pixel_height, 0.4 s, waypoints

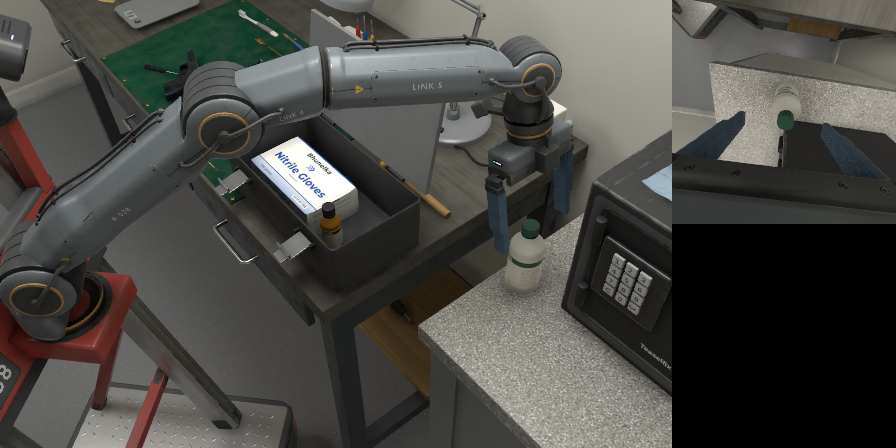R 248 805 746, 11 98 -17, 81 1 58, 128. Camera 948, -7 72 69, 100 9 0

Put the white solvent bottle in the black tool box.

R525260052500500500501
